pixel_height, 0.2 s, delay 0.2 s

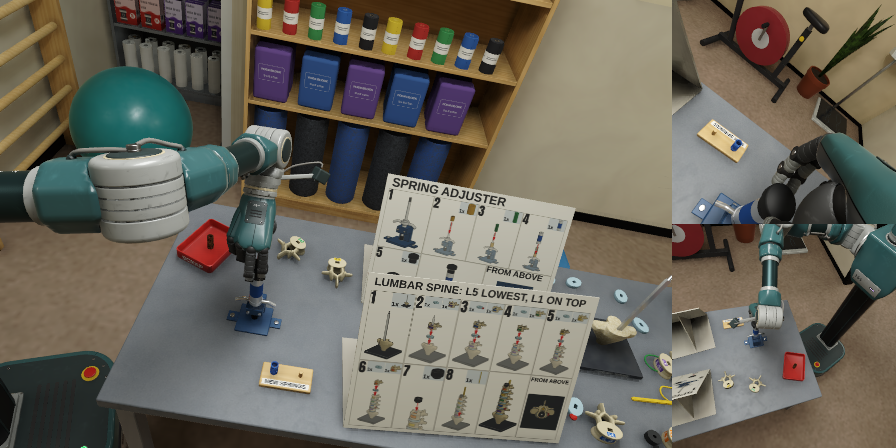R -38 670 587, 0 100 0, -8 0 -100, 28, tips 15 25 124, 24 67 125, 5 68 125, -10 41 57, -22 41 52. Base. Camera 846, 11 67 73, 99 -16 0

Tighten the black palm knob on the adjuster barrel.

R258266174500601500485t506540482i497478492m500481492r499502498l500501499 B500500500
